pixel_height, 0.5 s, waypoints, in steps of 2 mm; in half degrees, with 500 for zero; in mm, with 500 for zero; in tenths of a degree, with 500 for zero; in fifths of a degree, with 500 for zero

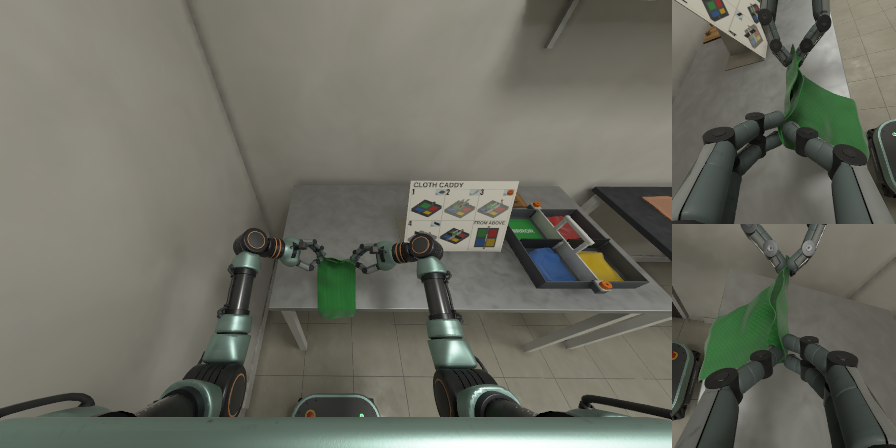R 69 642 403, -73 63 25, 0 -37 93, 0, tips 0 -9 147, 12 6 148, -12 7 148. L -53 628 407, 74 63 24, -1 36 -93, 0, tips 0 7 143, 12 -8 145, -12 -7 146. Base. Head 0 49. Camera 1610, 0 75 66, 100 0 0

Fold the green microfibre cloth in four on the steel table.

R354246469513500500500t500519490i500486493m500485493 L321243476513500500500t500489494i500508497m500511495 B500500500
